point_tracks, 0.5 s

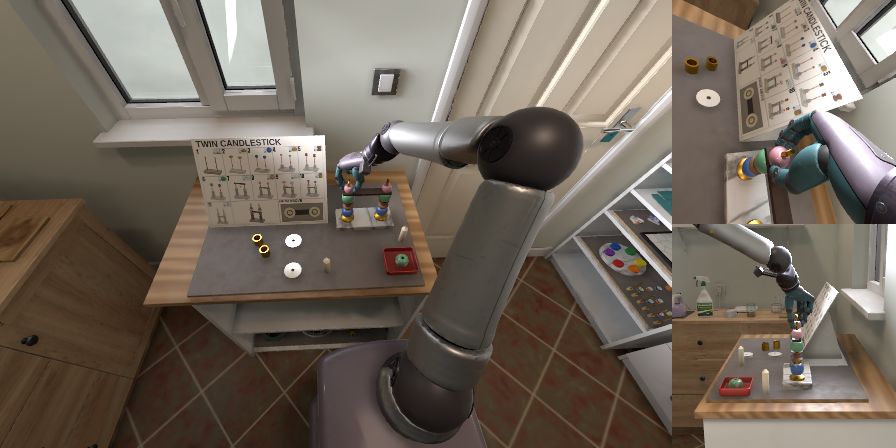R 41 -117 815, 0 62 78, -84 -42 33, 26, tips 16 25 124, 24 66 126, 6 66 126, -11 43 56, -22 42 51. Base. Head -4 52. Camera 753, 0 -62 -78
0: (349.9, 153.9, 0.721)
1: (354.6, 188.5, 0.807)
2: (341.9, 183.0, 0.823)
3: (0.016, 0.025, 0.124)
4: (0.024, 0.066, 0.126)
5: (0.006, 0.066, 0.126)
6: (-0.011, 0.043, 0.056)
7: (-0.022, 0.042, 0.051)
base: (0.000, 0.000, 0.000)
head: (-0.071, 0.901)

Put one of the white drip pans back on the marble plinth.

0: (342.4, 145.4, 0.687)
1: (351.2, 183.4, 0.771)
2: (332.0, 175.8, 0.791)
3: (0.016, 0.016, 0.124)
4: (0.024, 0.078, 0.126)
5: (0.006, 0.077, 0.126)
6: (-0.010, 0.041, 0.061)
7: (-0.021, 0.039, 0.055)
